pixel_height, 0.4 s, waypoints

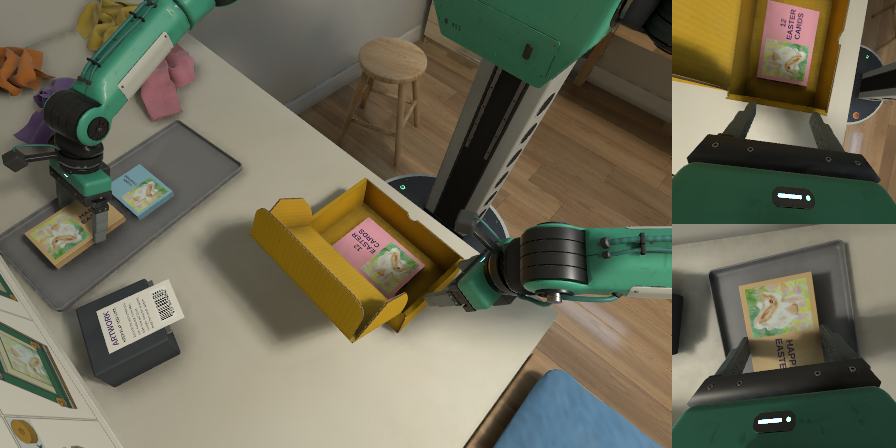R -443 668 441, -27 91 -33, -77 0 63, 99. L 216 611 300, -30 91 29, 72 2 69, 80. Base. Camera 710, 4 83 55, 100 -5 0

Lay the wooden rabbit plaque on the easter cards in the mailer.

R081206077499494500490 L448282098500500500500 B500500500
